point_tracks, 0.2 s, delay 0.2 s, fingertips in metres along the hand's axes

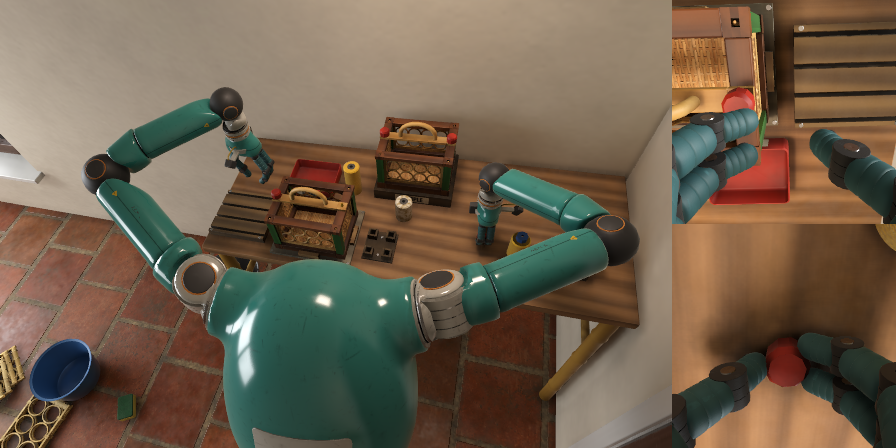R 404 27 1256, 14 58 81, -13 82 -56, 18, tips 0 -18 145, 12 16 147, -12 18 146. L -211 -131 1194, 13 57 81, -93 -21 29, 30, tips 0 24 145, 12 -23 147, -12 -23 146. Base. Camera 1106, -13 -57 -81
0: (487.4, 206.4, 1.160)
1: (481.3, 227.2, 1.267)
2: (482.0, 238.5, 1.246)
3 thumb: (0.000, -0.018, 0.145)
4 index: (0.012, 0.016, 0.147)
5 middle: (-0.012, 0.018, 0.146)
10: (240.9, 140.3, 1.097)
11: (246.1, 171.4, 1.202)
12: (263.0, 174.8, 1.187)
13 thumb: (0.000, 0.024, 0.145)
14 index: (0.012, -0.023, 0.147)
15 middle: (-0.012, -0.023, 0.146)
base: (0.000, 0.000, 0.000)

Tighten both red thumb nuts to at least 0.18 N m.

0: (487.4, 206.4, 1.159)
1: (481.5, 229.4, 1.263)
2: (481.9, 236.2, 1.250)
3 thumb: (0.000, -0.006, 0.141)
4 index: (0.012, 0.008, 0.144)
5 middle: (-0.012, 0.009, 0.144)
10: (258.8, 152.3, 1.119)
11: (261.5, 184.9, 1.218)
12: (280.1, 182.3, 1.215)
13 thumb: (0.000, 0.025, 0.145)
